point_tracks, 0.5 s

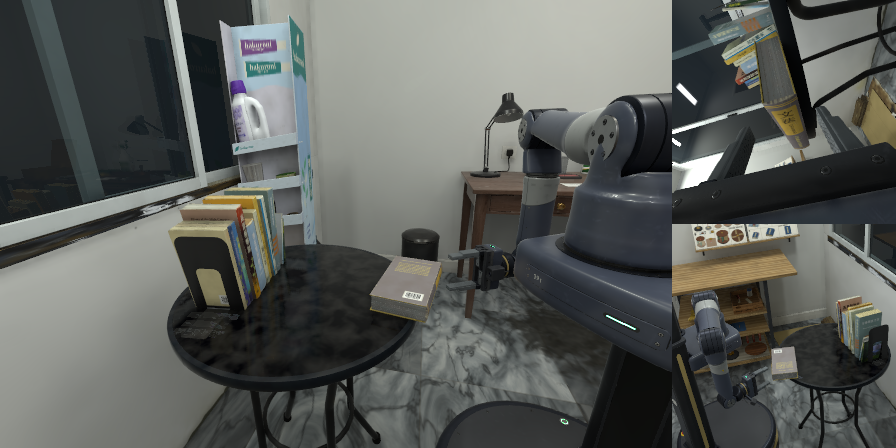R 298 122 773, -98 11 -18, 5 95 31, 75. Base. Camera 390, -4 -95 -31
0: (494.0, 265.0, 0.794)
1: (453.5, 254.1, 0.759)
2: (450.9, 287.7, 0.787)
base: (0.000, 0.000, 0.000)

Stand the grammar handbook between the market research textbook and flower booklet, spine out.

0: (490.4, 265.7, 0.796)
1: (451.0, 255.1, 0.756)
2: (448.2, 288.8, 0.785)
